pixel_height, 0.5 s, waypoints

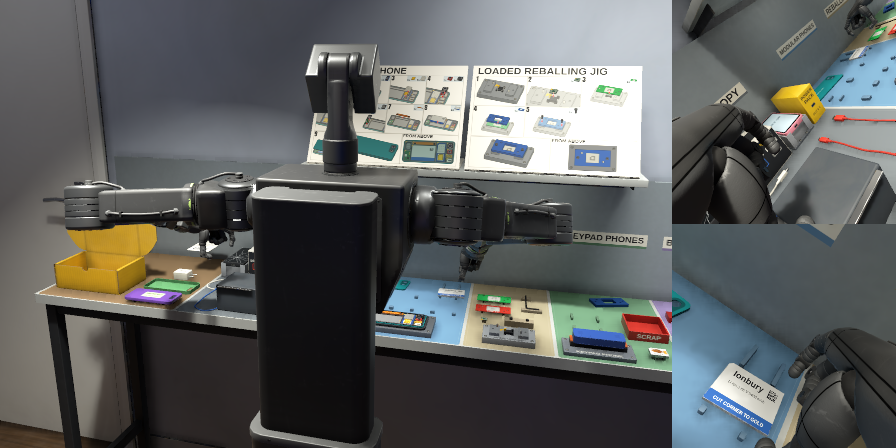R 351 601 1622, -22 97 6, 23 -1 97, 37, tips 12 5 94, 13 73 96, 6 36 62, -8 34 56, -18 33 50. L -305 495 1531, 33 94 6, -71 29 -65, 39, tips 12 -4 96, 12 -74 97, 5 -36 62, -8 -33 55, -18 -33 49. Base. Camera 667, 0 26 96, 100 0 0

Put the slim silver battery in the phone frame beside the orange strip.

R462281047499500499501t500500500m500500500r500500500l500500500 L220251172500500500501t500500500i500500500m500500500r500500500l500500500 B500500500
